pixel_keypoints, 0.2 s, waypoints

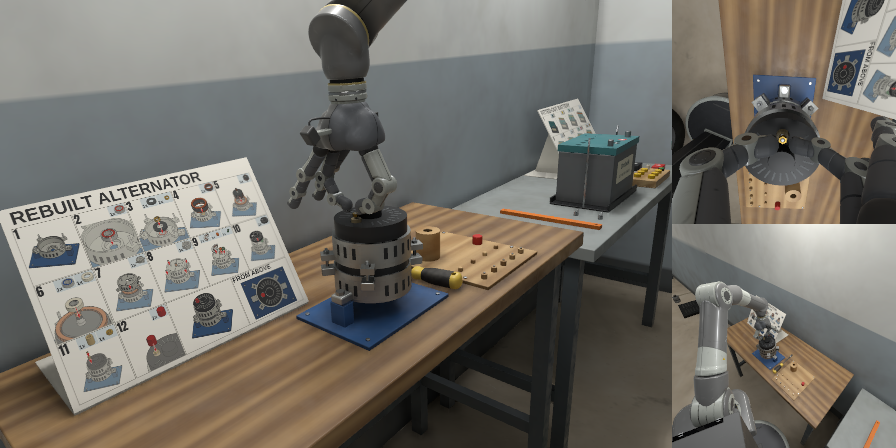R 30 -23 841, 7 95 32, -72 -17 67, 12, tips 0 -19 158, 30 115 165, 0 16 161, -30 114 165. Base. Camera 433, -7 -95 -31

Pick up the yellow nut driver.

R512355494525467492508462496t500500500i500508494m500500500r500508494 B500500500
